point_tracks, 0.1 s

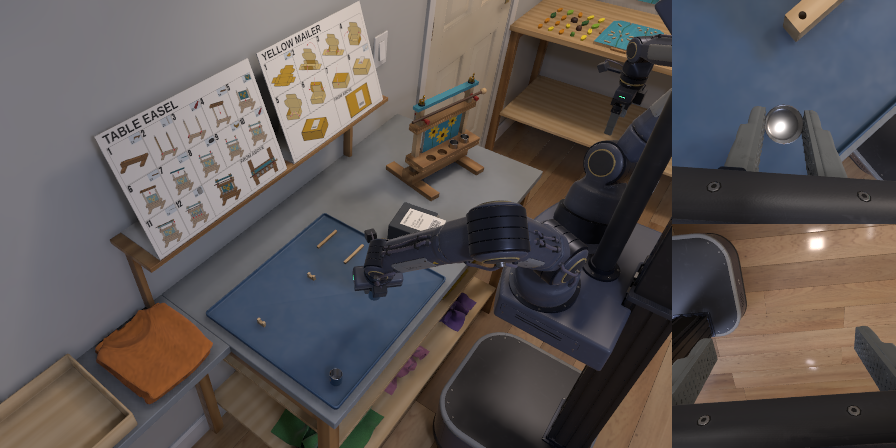R 821 -301 1595, 1 73 69, 62 -54 57, 110. L 95 159 1349, -1 38 92, 99 -10 5, 29. Base. Camera 1159, 0 -73 -69
0: (629.7, 83.5, 1.513)
1: (607.4, 130.4, 1.558)
2: (621.7, 111.0, 1.632)
10: (377.4, 272.5, 1.238)
11: (383.2, 286.0, 1.350)
12: (363.8, 288.0, 1.348)
base: (0.000, 0.000, 0.000)

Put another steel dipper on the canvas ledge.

0: (629.7, 83.5, 1.513)
1: (607.4, 130.3, 1.558)
2: (621.7, 111.1, 1.632)
10: (383.4, 250.6, 1.267)
11: (383.9, 266.8, 1.377)
12: (375.9, 267.8, 1.377)
